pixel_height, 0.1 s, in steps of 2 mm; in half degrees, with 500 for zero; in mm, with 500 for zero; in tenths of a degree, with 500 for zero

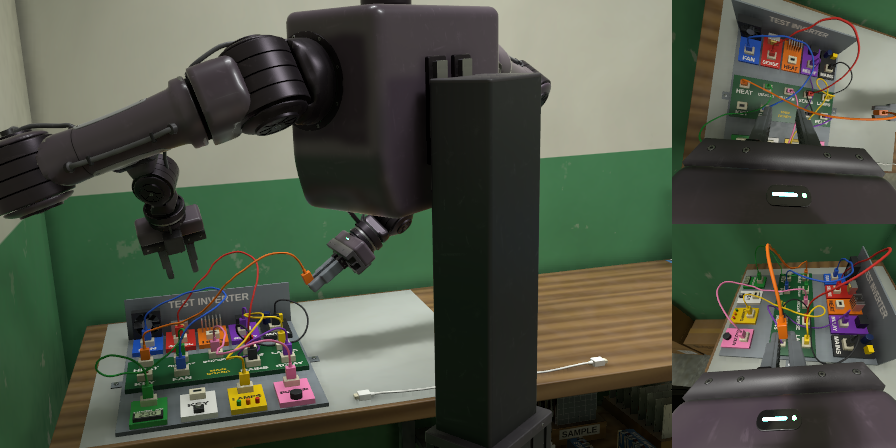R -63 441 1380, -77 57 -28, -34 0 94, 11. L -298 371 1289, 2 87 49, 95 -17 26, 34. Base. Camera 1442, -1 23 97, 100 5 0

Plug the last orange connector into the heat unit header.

R309280504499499508489 L205253548504497490500 B500500500
